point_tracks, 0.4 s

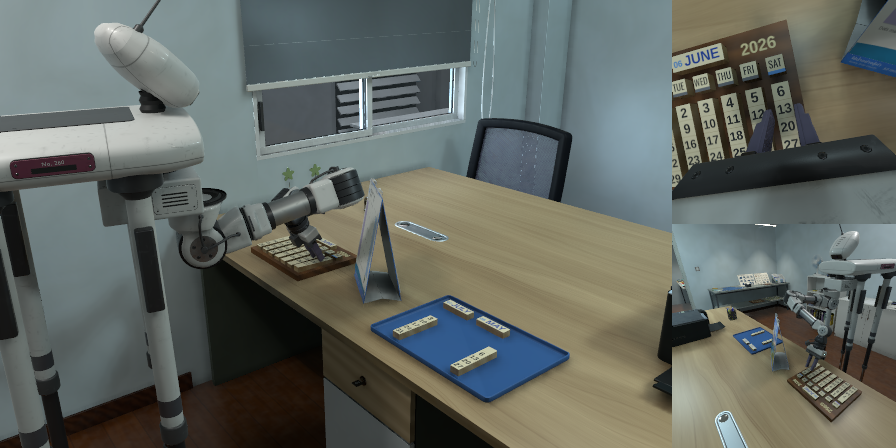R -60 98 1967, 40 73 55, 58 26 -77, 29. Base. Camera 1558, -3 -94 -34
0: (299.4, 226.4, 1.901)
1: (311.7, 251.8, 1.986)
2: (320.4, 256.4, 1.948)
base: (0.000, 0.000, 0.000)

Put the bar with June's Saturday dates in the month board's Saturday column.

0: (286.5, 205.4, 1.853)
1: (296.0, 230.5, 1.954)
2: (312.1, 238.6, 1.884)
